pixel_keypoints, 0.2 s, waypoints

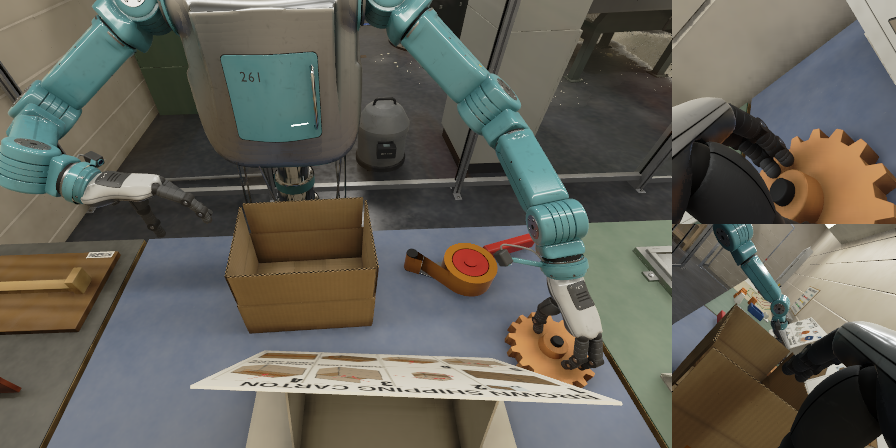R -268 -3 577, 49 64 60, 87 -29 -40, 96, tips 15 -12 123, 21 102 125, 4 107 126. L 385 212 585, 5 76 65, -32 -60 73, 53, tips 15 -12 124, 21 -80 125, 4 -80 125. Base. Camera 616, -2 -70 -71

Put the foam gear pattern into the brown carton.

R287422499324511500371482500t500500500i500506498m500501500 L742618511703660496725697525t500494500i500508500m500507500 B500500500
